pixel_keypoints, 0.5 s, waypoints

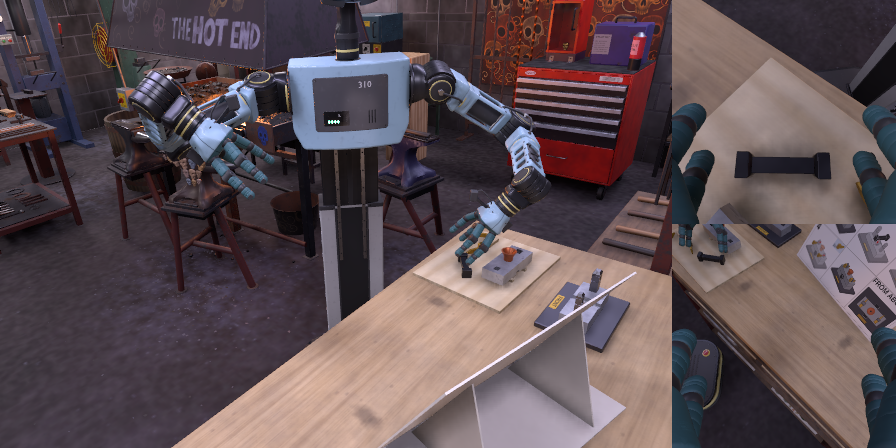R -143 -91 897, 77 59 26, 3 37 -93, 112, tips 19 -66 131, 19 66 131, -19 66 131, -19 -66 131. L 322 51 1237, -64 66 40, 9 -46 89, 103, tips 19 60 131, 19 -60 132, -19 -60 131, -19 60 132. Base. Camera 705, -5 -89 -45

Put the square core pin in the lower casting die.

R368364500 L658504515620529516626569512t500500500i500500500m500500500r500500500 B500500500
